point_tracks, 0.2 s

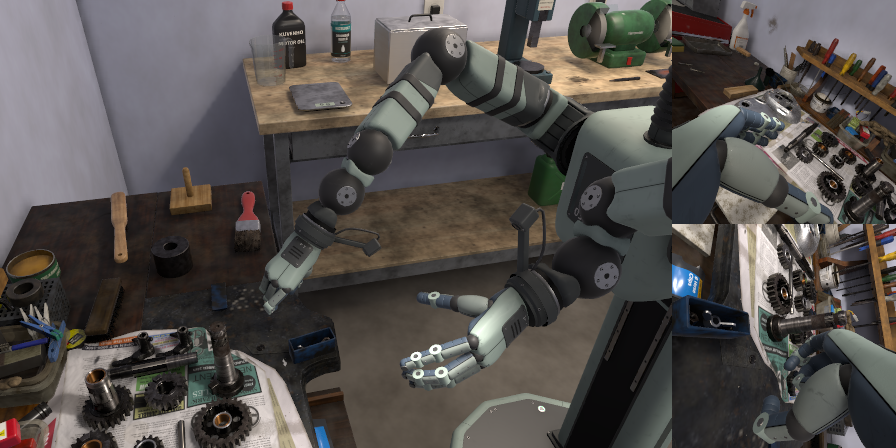R -88 123 819, -32 68 66, -52 45 -73, 20, tips 14 17 90, 14 62 92, 6 37 62, -8 34 55. L 92 119 577, -89 11 43, 27 -63 73, 81, tips 13 10 103, 18 -89 104, 3 -89 105, -11 -90 102. Camera 630, -1 -82 -57
0: (300.5, 251.6, 0.740)
1: (287.0, 293.6, 0.833)
2: (272.1, 307.7, 0.804)
3: (0.014, 0.017, 0.090)
4: (0.014, 0.062, 0.092)
5: (0.006, 0.037, 0.062)
6: (-0.008, 0.034, 0.055)
10: (530.7, 327.1, 0.525)
11: (423.9, 296.7, 0.614)
12: (409.5, 367.1, 0.541)
13: (0.013, 0.010, 0.103)
14: (0.018, -0.089, 0.104)
15: (0.003, -0.089, 0.105)
16: (-0.011, -0.090, 0.102)

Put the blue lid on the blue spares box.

0: (278.5, 246.3, 0.750)
1: (274.5, 288.0, 0.846)
2: (255.1, 301.4, 0.819)
3: (0.013, 0.015, 0.090)
4: (0.013, 0.064, 0.092)
10: (530.9, 326.9, 0.525)
11: (424.1, 296.5, 0.614)
12: (409.8, 366.7, 0.541)
